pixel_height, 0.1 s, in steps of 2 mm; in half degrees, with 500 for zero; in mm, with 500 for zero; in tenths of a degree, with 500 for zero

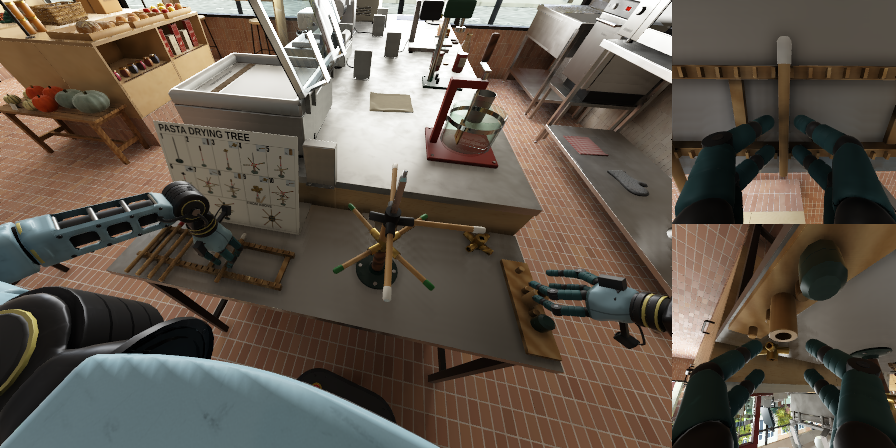R 492 498 216, -32 72 61, -89 0 -47, 44, tips 18 -30 131, 19 30 131, -19 31 131, -19 -30 131. L -307 547 323, 0 100 0, 97 0 -24, 19, tips 19 18 132, 19 -18 131, -19 -18 131, -19 17 131. Base. Camera 1369, 0 78 63, 100 0 0

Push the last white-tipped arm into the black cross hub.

R546285436500500500501i500500500m500499500r500500500 L227258405500500500490t500494500i500504500m500504500r500495500 B500500500
